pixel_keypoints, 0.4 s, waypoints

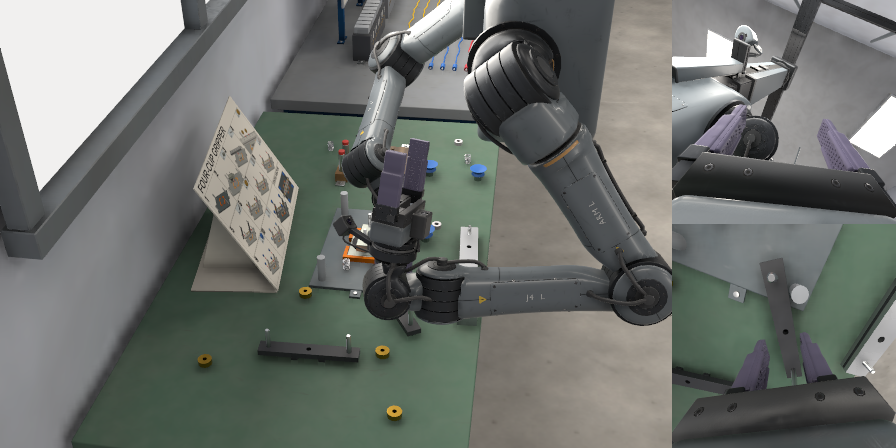R 118 115 1808, 4 82 57, 94 -22 26, 42. L 100 -98 1234, 12 -94 -31, -39 24 -89, 94. Base. Camera 1191, -4 -83 -56

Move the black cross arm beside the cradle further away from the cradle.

R557543518544618517571606517 L558514500
